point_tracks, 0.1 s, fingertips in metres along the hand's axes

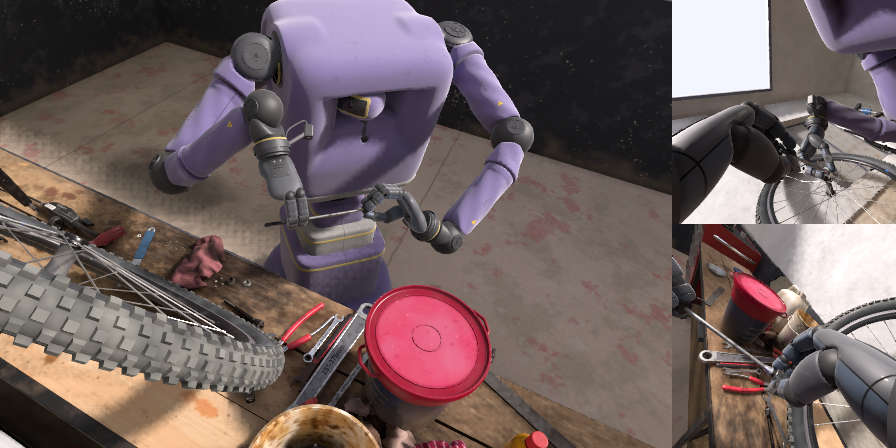R -77 -11 763, 3 82 58, 32 54 -78, 10, tips 17 27 106, 26 53 106, 7 53 106. L 67 -31 810, -95 18 -27, 1 86 52, 7, tips 17 -28 105, 26 -50 107, 7 -50 107. Camera 757, 7 -70 -71
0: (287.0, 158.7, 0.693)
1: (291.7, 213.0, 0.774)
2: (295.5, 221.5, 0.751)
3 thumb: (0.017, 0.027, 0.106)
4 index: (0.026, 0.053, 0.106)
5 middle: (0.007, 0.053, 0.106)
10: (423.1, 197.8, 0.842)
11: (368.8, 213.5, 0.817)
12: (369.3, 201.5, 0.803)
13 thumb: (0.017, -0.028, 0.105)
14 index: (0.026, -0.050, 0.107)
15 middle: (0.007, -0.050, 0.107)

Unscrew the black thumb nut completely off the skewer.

0: (287.1, 158.5, 0.693)
1: (292.4, 214.2, 0.770)
2: (294.9, 219.9, 0.754)
3 thumb: (0.022, 0.061, 0.088)
4 index: (0.026, 0.027, 0.091)
5 middle: (0.007, 0.037, 0.099)
10: (423.1, 197.8, 0.842)
11: (368.2, 210.3, 0.817)
12: (370.2, 204.4, 0.801)
13 thumb: (0.017, -0.036, 0.103)
14 index: (0.026, -0.046, 0.105)
15 middle: (0.007, -0.048, 0.106)
